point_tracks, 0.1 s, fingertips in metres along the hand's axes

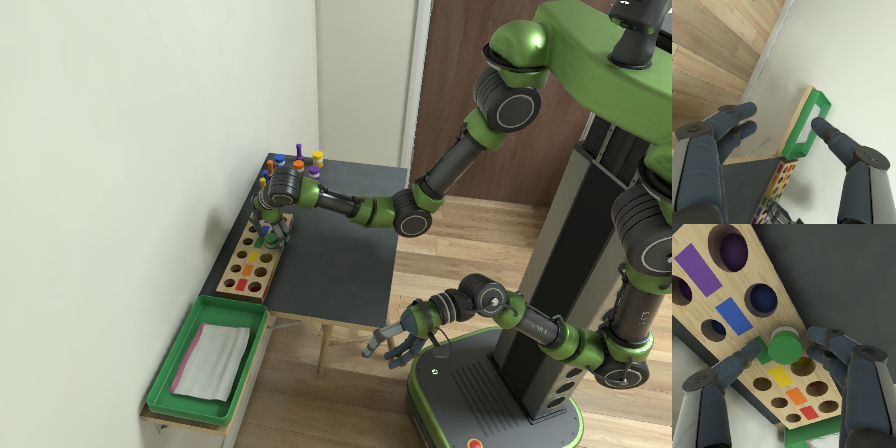R -184 41 1397, 0 72 69, 82 40 -42, 50, tips 0 -34 145, 12 33 146, -12 33 147. L 91 265 1003, -67 67 32, -67 -35 -66, 60, tips 0 39 145, 12 -38 146, -12 -38 147. Base. Camera 1045, 0 -72 -69
0: (265.7, 205.6, 1.315)
1: (260.3, 232.5, 1.412)
2: (279.1, 242.7, 1.383)
3 thumb: (0.000, -0.034, 0.145)
4 index: (0.012, 0.033, 0.146)
5 middle: (-0.012, 0.033, 0.147)
10: (423.3, 317.8, 0.965)
11: (367.9, 350.5, 0.977)
12: (391.9, 357.6, 1.029)
13 thumb: (0.000, 0.039, 0.145)
14 index: (0.012, -0.038, 0.146)
15 middle: (-0.012, -0.038, 0.147)
base: (0.000, 0.000, 0.000)

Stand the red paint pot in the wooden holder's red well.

0: (265.4, 203.5, 1.310)
1: (260.0, 230.6, 1.407)
2: (278.9, 240.8, 1.378)
10: (423.2, 317.7, 0.965)
11: (367.9, 350.4, 0.977)
12: (391.9, 357.6, 1.030)
